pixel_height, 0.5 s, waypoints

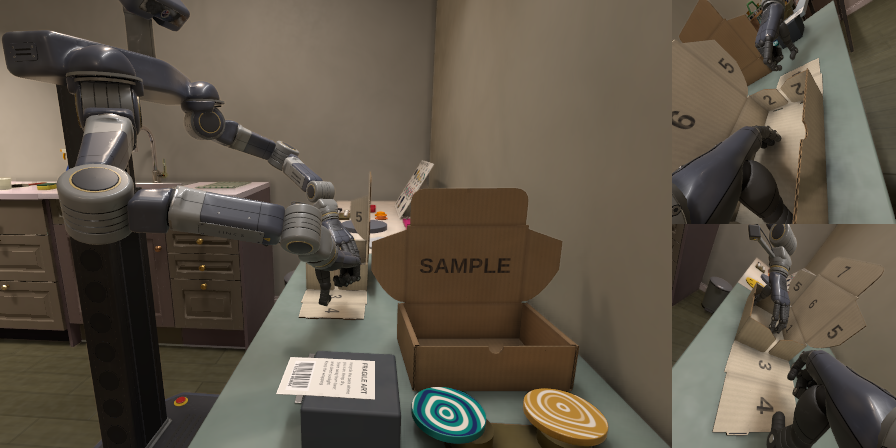R -3 317 753, 9 98 19, 43 -21 88, 30, tips 16 16 107, 16 78 107, 6 43 74, -10 40 67, -21 39 60. L -8 346 1015, 1 100 -1, -47 1 88, 96, tips 15 18 119, 21 -112 120, 4 -114 120, -12 -116 116, -28 -113 96. Base. Camera 357, 0 21 98, 100 1 0

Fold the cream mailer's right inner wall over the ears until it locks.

R334308015500500500501t500500500i500500500m500500500r500500500l500500500 L333271000501500500500t500490503i500502501m500501500r500500500 B500500500
